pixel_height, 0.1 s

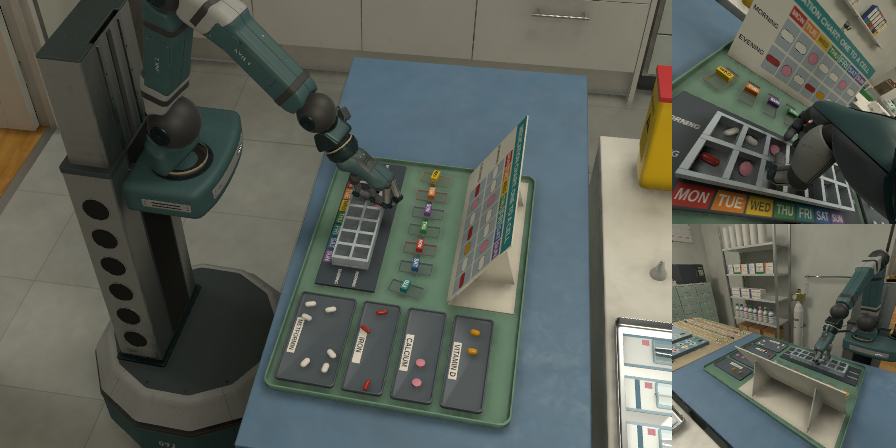R 39 1242 1312, 2 100 4, 87 0 -50, 13, tips 17 27 107, 17 67 107, 7 44 73. Base. Camera 1275, -2 70 71, 100 3 0

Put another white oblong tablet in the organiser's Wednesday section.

R373201045500502500501t500500500i500500500m500500500 B500500500
